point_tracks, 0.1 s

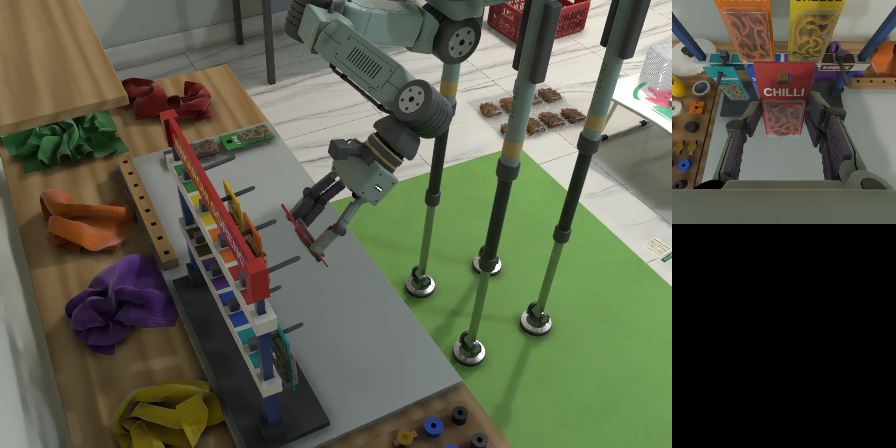R -37 8 1089, -67 71 22, -44 -61 66, 57. Base. Camera 1742, 0 -73 -68
0: (363.8, 171.1, 1.063)
1: (321.7, 243.8, 1.063)
2: (300.6, 212.8, 1.114)
base: (0.000, 0.000, 0.000)

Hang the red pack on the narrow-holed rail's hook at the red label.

0: (380.3, 187.3, 1.028)
1: (329.2, 257.3, 1.014)
2: (307.0, 224.8, 1.064)
